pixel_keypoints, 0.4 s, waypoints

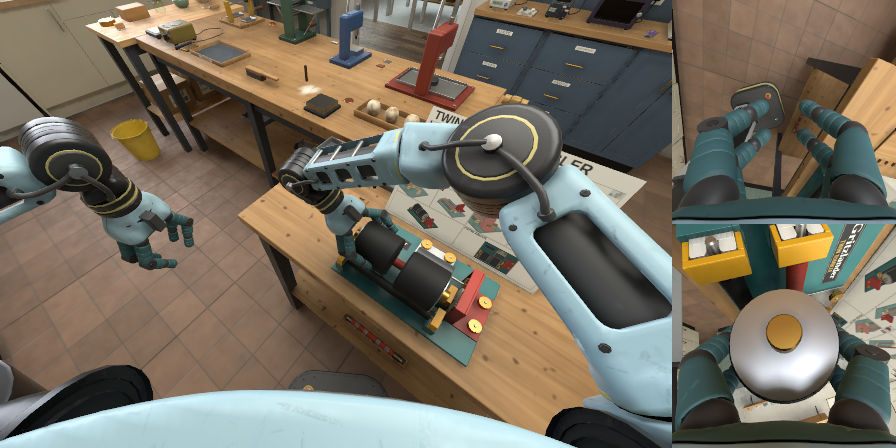R 84 46 532, 67 64 39, 60 -77 23, 81, tips 19 -48 131, 19 49 132, -19 49 132, -19 -48 132. L -314 48 464, 0 58 81, 34 -76 55, 30, tips 19 23 131, 19 -23 131, -19 -23 131, -19 23 131. Base. Camera 581, 0 -58 -81

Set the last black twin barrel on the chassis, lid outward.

R501479509526556511548510505t500534496i500448489m500446487r500554486 L292476499345520499326552499t500500500m500500500r500500500 B500500500
